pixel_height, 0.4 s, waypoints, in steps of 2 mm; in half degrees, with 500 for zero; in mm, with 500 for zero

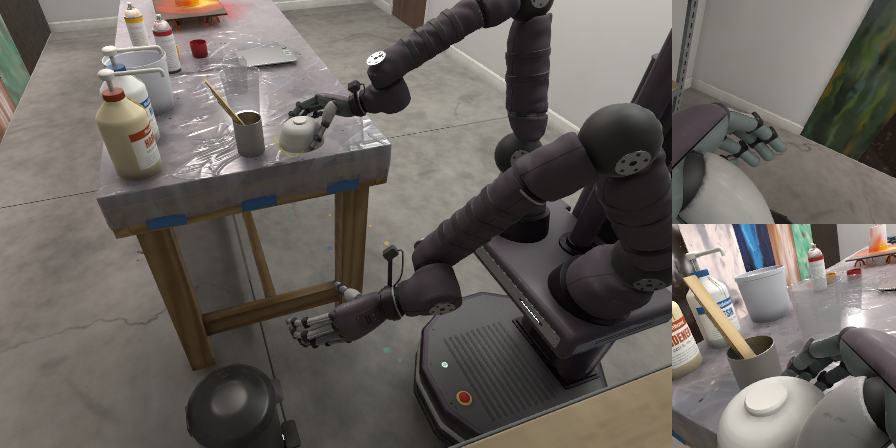R -88 558 985, -71 62 -33, -53 -15 83, 97, tips 15 -16 140, 21 94 141, 4 99 141, -13 97 136, -28 95 121. L -38 705 551, -64 52 56, 67 2 74, 114, tips 15 24 137, 21 -109 141, 4 -109 140, -13 -110 136, -28 -111 118. Camera 1550, 0 66 75, 100 0 0

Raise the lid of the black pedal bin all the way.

R296163486502475499483t500506501i500494500m500496500r500498500l500499500 L309310380500498500500
